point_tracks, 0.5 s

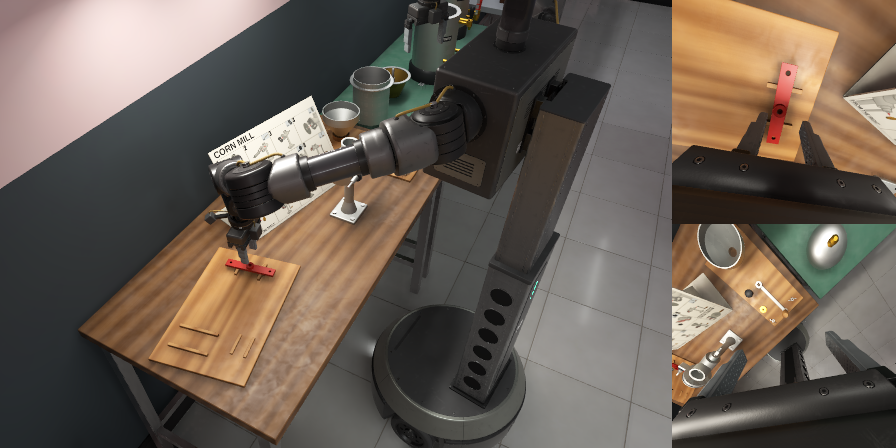R 266 -545 1590, 0 72 69, 87 -34 35, 110. L -242 80 1467, 2 70 71, 30 -69 66, 45. Base. Camera 1155, -1 -72 -69
0: (427.8, 2.2, 1.506)
1: (405.3, 47.3, 1.567)
2: (440.4, 37.7, 1.612)
10: (241.6, 221.3, 1.381)
11: (252.6, 243.2, 1.488)
12: (243.0, 260.2, 1.445)
base: (0.000, 0.000, 0.000)

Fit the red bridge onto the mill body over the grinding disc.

0: (427.9, 2.2, 1.506)
1: (405.4, 47.3, 1.567)
2: (440.5, 37.7, 1.612)
10: (241.8, 223.9, 1.389)
11: (252.1, 246.8, 1.494)
12: (242.4, 263.3, 1.449)
